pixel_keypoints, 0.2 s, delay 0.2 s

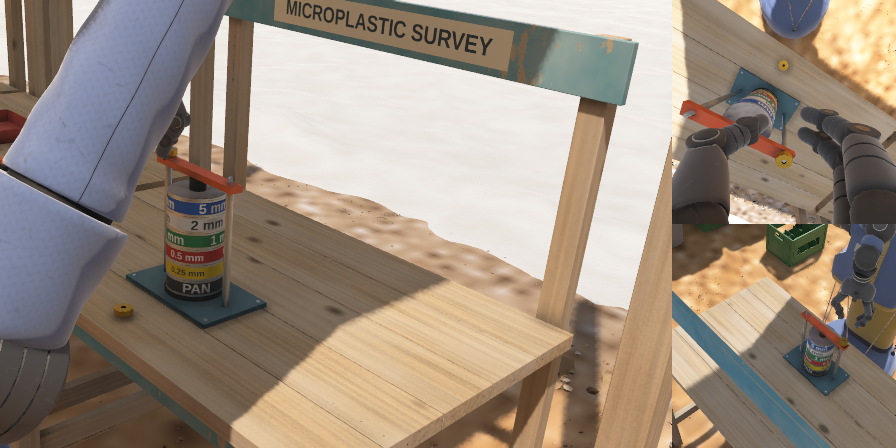R -317 -134 1306, -9 93 36, -95 -19 25, 39, tips 0 -31 177, 15 30 178, -15 30 178. Base. Camera 652, 9 -93 -36

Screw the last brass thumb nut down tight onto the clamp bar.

R303294484322403495282400474t500500500i500500500m500500500 B500500500
